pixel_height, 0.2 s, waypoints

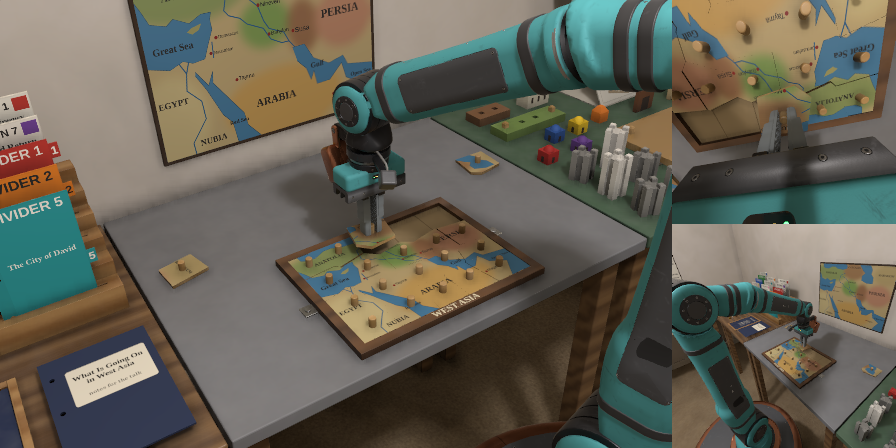R 23 646 971, 0 100 -1, -86 -1 -51, 10. Camera 702, -3 55 83, 100 6 0

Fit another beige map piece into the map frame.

R375226041501487500490
